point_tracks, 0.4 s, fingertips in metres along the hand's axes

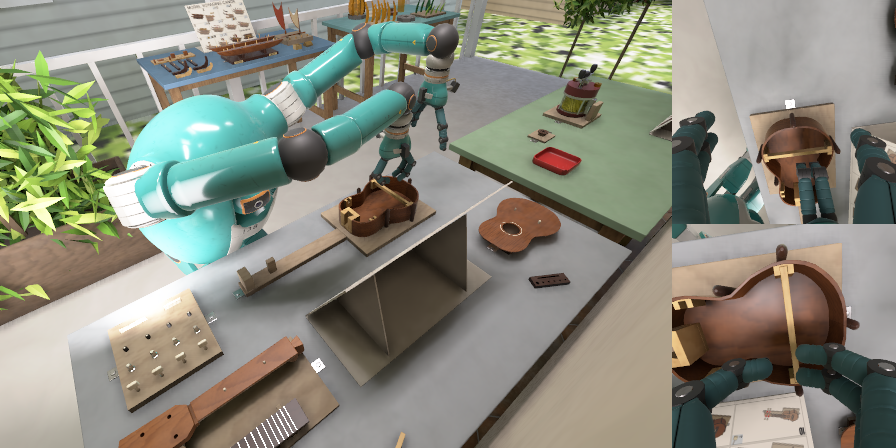R 156 -120 907, 5 70 71, 84 -41 34, 19, tips 0 -19 129, 12 18 131, -12 18 131. L 256 -257 922, 2 73 68, 43 61 -67, 126, tips 0 75 145, 12 -74 147, -12 -74 147. Base. Camera 646, -3 -73 -68
0: (394.4, 142.0, 0.821)
1: (385.4, 182.4, 0.900)
2: (396.6, 177.2, 0.913)
3 thumb: (0.000, -0.019, 0.129)
4 index: (0.012, 0.018, 0.131)
5 middle: (-0.012, 0.018, 0.131)
10: (432.7, 89.5, 0.840)
11: (441.9, 143.8, 0.873)
12: (410.0, 122.1, 0.971)
13 thumb: (0.000, 0.075, 0.145)
14 index: (0.012, -0.074, 0.147)
15 middle: (-0.012, -0.074, 0.147)
base: (0.000, 0.000, 0.000)

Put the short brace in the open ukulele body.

0: (399.9, 125.9, 0.709)
1: (388.0, 173.2, 0.788)
2: (402.4, 169.0, 0.798)
3 thumb: (0.000, -0.019, 0.130)
10: (432.7, 89.4, 0.840)
11: (441.9, 143.6, 0.873)
12: (410.0, 122.0, 0.970)
